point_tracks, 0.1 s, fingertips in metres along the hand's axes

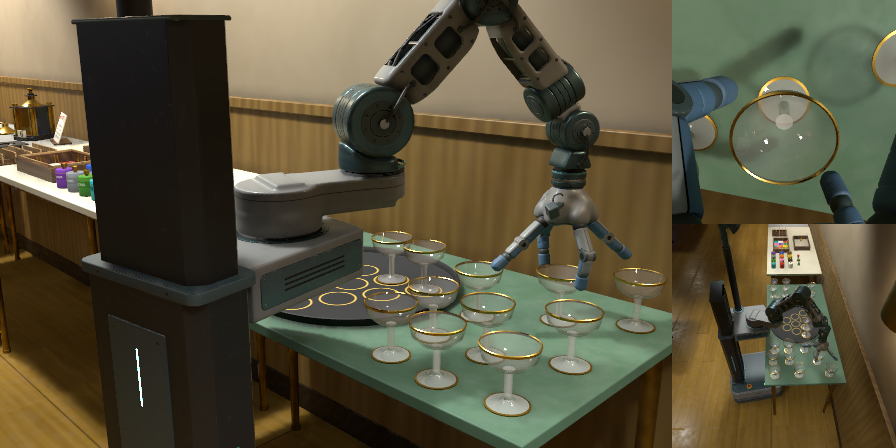R 418 86 1308, 1 97 26, -22 -25 94, 106, tips 0 -62 157, 130 0 132, 0 62 157, -130 0 132. Base. Camera 1227, -2 -97 -26
0: (565.5, 206.6, 1.277)
1: (579.7, 280.6, 1.249)
2: (543.9, 259.6, 1.367)
3 thumb: (0.000, -0.062, 0.157)
4 index: (0.130, 0.000, 0.132)
5 middle: (0.000, 0.062, 0.157)
6 ring: (-0.130, 0.000, 0.132)
base: (0.000, 0.000, 0.000)

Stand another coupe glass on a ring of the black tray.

0: (565.3, 206.5, 1.277)
1: (578.8, 280.1, 1.251)
2: (544.4, 260.0, 1.365)
3 thumb: (0.000, -0.057, 0.157)
5 middle: (0.000, 0.058, 0.157)
